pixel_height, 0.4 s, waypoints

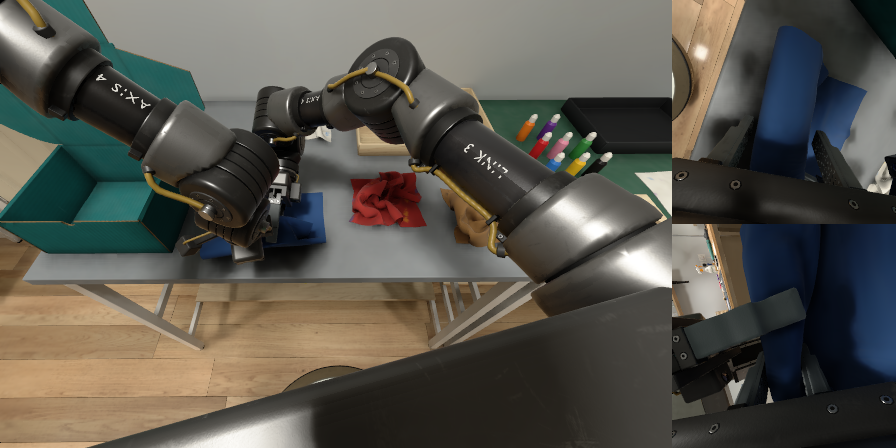R -125 474 299, -9 46 -88, -6 88 47, 32. L -172 482 301, -19 91 38, -20 -41 89, 69. Base. Head -14 55. Camera 514, 0 82 57, 100 0 0

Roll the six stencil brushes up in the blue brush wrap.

R273236041500500501498 L250237033500500500496 B500500500
